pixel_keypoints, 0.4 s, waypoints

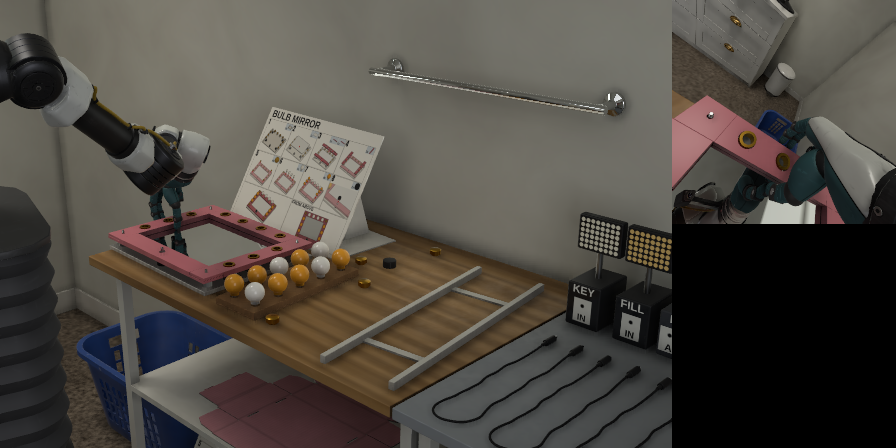R -406 -8 2222, 1 94 33, -67 -24 70, 61, tips 15 8 124, 24 83 125, 6 83 125, -10 40 62, -21 40 56. Base. Camera 779, -1 -94 -34

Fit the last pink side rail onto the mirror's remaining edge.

R329422500340499501323488499t501504501i500499500m500498500r500500504l500500503 B500500501
